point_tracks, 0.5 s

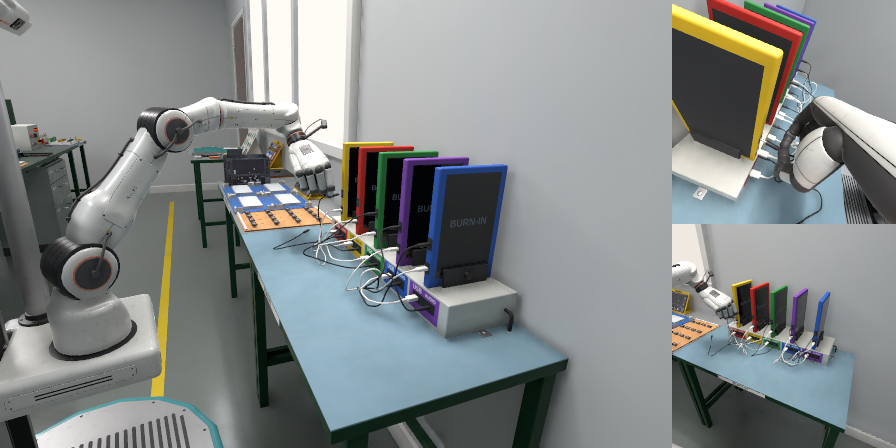R -26 -82 1197, 26 88 39, 36 29 -89, 0, tips 24 55 155, 26 74 157, 9 64 89, -14 62 79, -32 60 72. Base. Camera 452, 2 -95 -30
0: (316.2, 161.3, 1.150)
1: (325.6, 196.4, 1.206)
2: (327.7, 197.9, 1.188)
3: (0.024, 0.055, 0.155)
4: (0.026, 0.074, 0.157)
5: (0.009, 0.064, 0.089)
6: (-0.014, 0.062, 0.079)
7: (-0.032, 0.060, 0.072)
base: (0.000, 0.000, 0.000)

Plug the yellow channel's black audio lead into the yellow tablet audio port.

0: (317.2, 159.4, 1.147)
1: (326.6, 194.7, 1.203)
2: (328.8, 196.1, 1.185)
3: (0.025, 0.062, 0.152)
4: (0.028, 0.066, 0.153)
7: (-0.031, 0.060, 0.072)
